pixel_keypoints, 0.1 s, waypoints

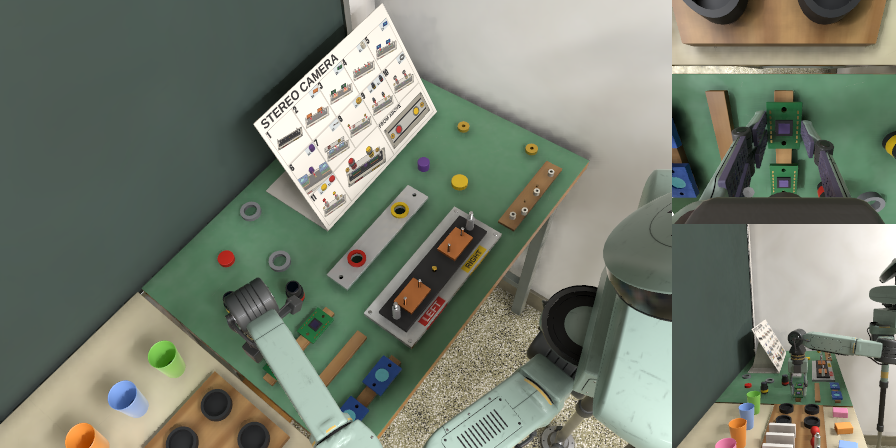R -108 262 1225, 11 53 84, -76 -50 42, 43. Base. Camera 2007, -11 -53 -84

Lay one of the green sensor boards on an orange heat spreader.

R433646481457696484436672482 B500500500
